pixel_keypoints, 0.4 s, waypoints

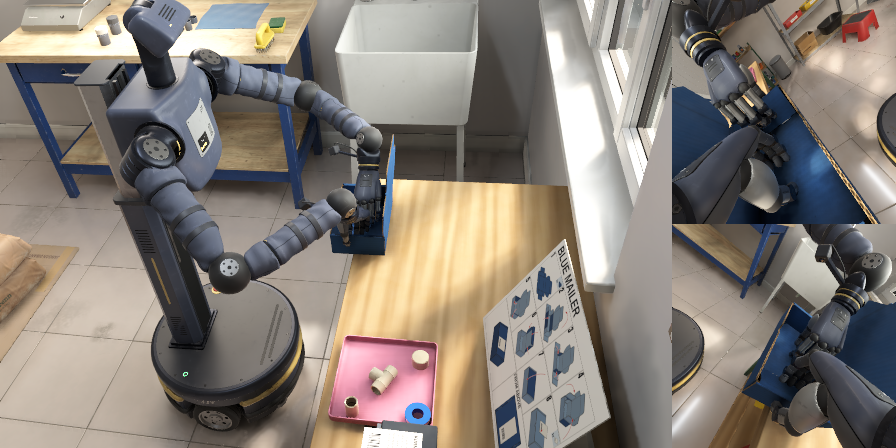R 37 41 1682, 7 79 61, 24 -60 76, 31, tips 17 30 122, 21 74 125, 4 77 124, -12 81 122, -27 82 109. L 80 -23 1794, 9 76 64, 17 -64 75, 30, tips 14 -24 124, 21 -69 125, 4 -70 125, -12 -70 122, -27 -72 109. Base. Camera 1961, -9 -75 -65

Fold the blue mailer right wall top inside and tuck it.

R512469501511537494517511505t498483503i500507501m500502501r500500500l500500500 L524440504528483501525497505t500499499i500499500m500500500r500499500l500500500 B500500500
